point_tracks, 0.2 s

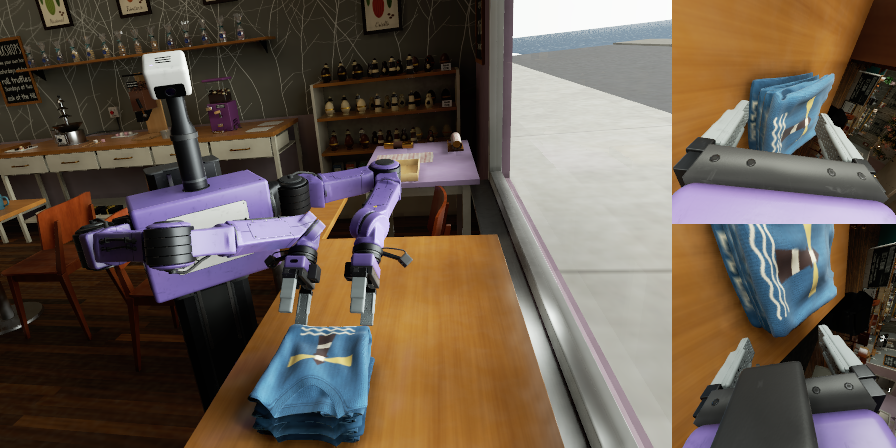R -94 201 1018, -11 89 -44, -25 -45 -86, 94. L 57 194 979, -11 90 -43, -25 -44 -86, 94. Base. Camera 1444, -11 -93 -35
0: (300.5, 262.9, 1.071)
1: (301.1, 319.6, 1.067)
2: (284.2, 305.3, 0.969)
10: (365.7, 260.9, 1.030)
11: (355.8, 305.5, 0.930)
12: (366.3, 319.7, 1.028)
base: (0.000, 0.000, 0.000)

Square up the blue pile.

0: (296.4, 256.6, 1.053)
1: (298.8, 313.3, 1.060)
2: (281.1, 302.6, 0.958)
10: (364.7, 254.3, 1.012)
11: (356.1, 302.5, 0.918)
12: (366.5, 313.1, 1.020)
